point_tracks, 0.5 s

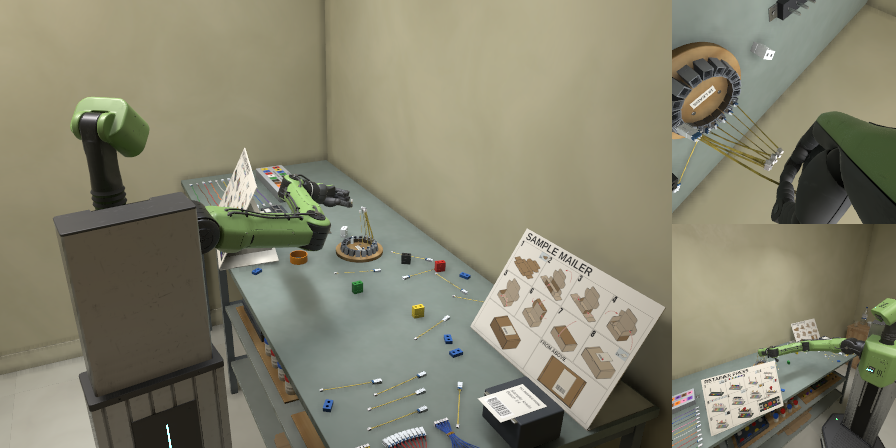R 58 -60 1923, 97 25 -6, 10 -14 98, 0, tips 17 39 106, 19 52 108, 6 44 71, -10 40 63. Base. Camera 913, -1 -91 -41
0: (316.9, 195.2, 1.930)
1: (352.9, 204.6, 1.913)
2: (353.3, 203.9, 1.933)
3: (0.017, 0.039, 0.106)
4: (0.019, 0.052, 0.108)
5: (0.006, 0.044, 0.071)
6: (-0.010, 0.040, 0.063)
base: (0.000, 0.000, 0.000)

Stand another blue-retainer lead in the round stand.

0: (320.9, 201.7, 1.942)
1: (357.1, 210.4, 1.929)
2: (357.3, 209.5, 1.949)
3: (0.017, 0.040, 0.105)
4: (0.019, 0.051, 0.107)
